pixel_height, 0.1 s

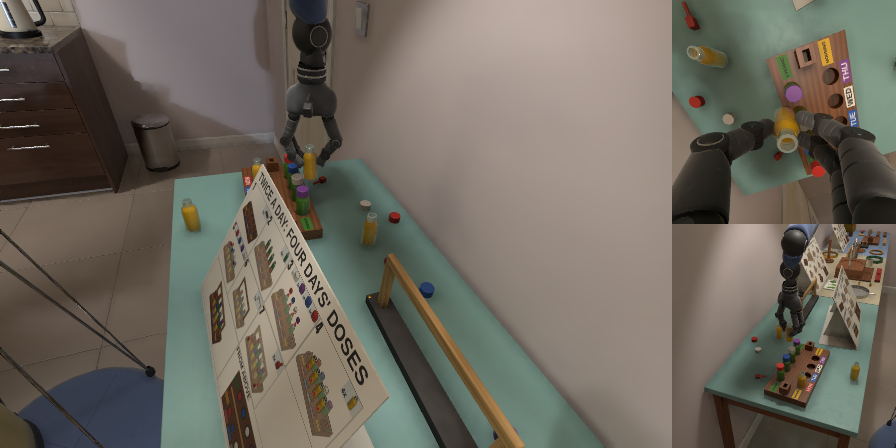R -39 372 722, 0 100 0, -99 0 10, 25, tips 0 -24 176, 15 24 178, -15 23 178. Camera 543, 4 62 78, 100 -6 0

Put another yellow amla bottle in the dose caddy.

R290148183499500501485t500515494i500486495m500488496
